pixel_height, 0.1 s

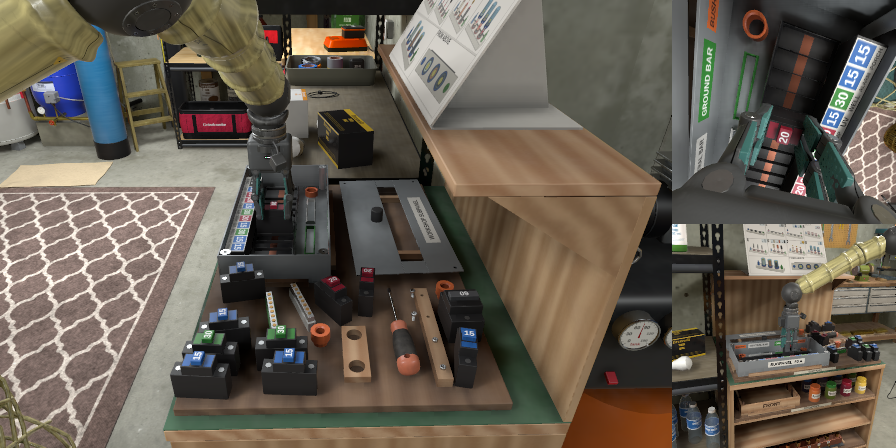R -122 468 874, 0 100 0, -100 0 -3, 41. Camera 558, 0 50 86, 100 -1 0

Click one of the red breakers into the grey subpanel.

R273204092500500500510
